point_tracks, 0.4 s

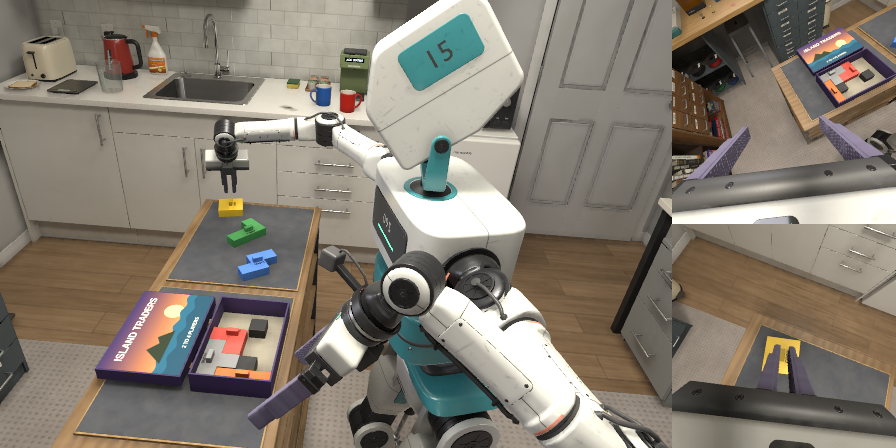R -347 -118 1640, -12 55 83, 99 -4 17, 14. L -72 222 698, -62 60 50, 36 -35 86, 128. Base. Camera 854, 5 -86 -51
0: (226.9, 163.5, 1.541)
1: (223.8, 187.3, 1.638)
2: (234.4, 187.0, 1.643)
10: (336.9, 340.7, 0.637)
11: (305.3, 352.0, 0.762)
12: (257.2, 419.0, 0.634)
base: (0.000, 0.000, 0.000)

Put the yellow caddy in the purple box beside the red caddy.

0: (227.0, 170.0, 1.551)
1: (221.7, 193.4, 1.646)
2: (236.6, 193.0, 1.654)
